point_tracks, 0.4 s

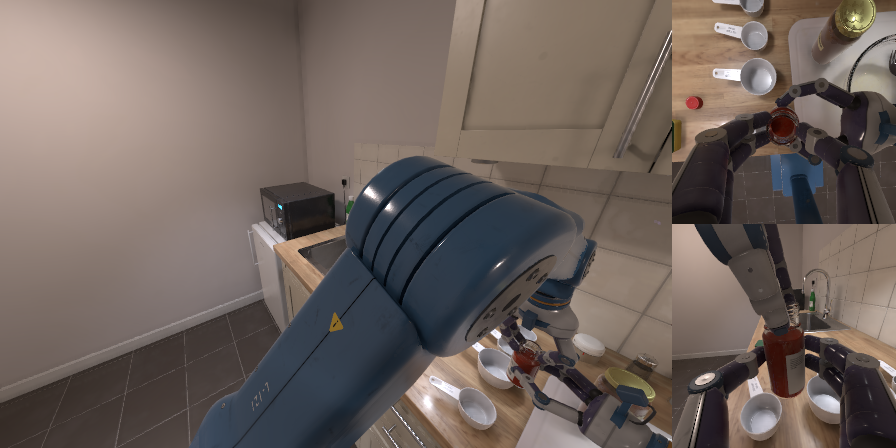R 389 291 456, -48 -29 83, 88 -20 44, 36, tips 0 -26 145, 12 27 146, -12 28 146. L 383 246 440, 25 85 46, 46 31 -83, 25, tips 0 21 145, 12 -22 146, -12 -20 146. Camera 635, -2 -92 -38
0: (616.1, 427.8, 0.356)
1: (519.3, 372.9, 0.444)
2: (533.2, 359.7, 0.468)
3: (0.000, -0.026, 0.145)
4: (0.012, 0.027, 0.146)
5: (-0.012, 0.028, 0.146)
10: (540.3, 306.8, 0.385)
11: (543.9, 357.3, 0.422)
12: (516.9, 339.5, 0.459)
13: (0.000, 0.021, 0.145)
14: (0.012, -0.022, 0.146)
15: (-0.012, -0.020, 0.146)

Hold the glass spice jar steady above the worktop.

0: (616.4, 428.2, 0.356)
1: (521.5, 371.3, 0.446)
2: (531.5, 361.7, 0.464)
3: (0.000, -0.001, 0.134)
4: (0.012, 0.004, 0.139)
5: (-0.012, 0.008, 0.140)
10: (540.2, 306.3, 0.384)
11: (549.0, 360.2, 0.415)
12: (512.7, 336.4, 0.465)
13: (0.000, 0.031, 0.145)
14: (0.012, -0.031, 0.147)
15: (-0.012, -0.030, 0.146)
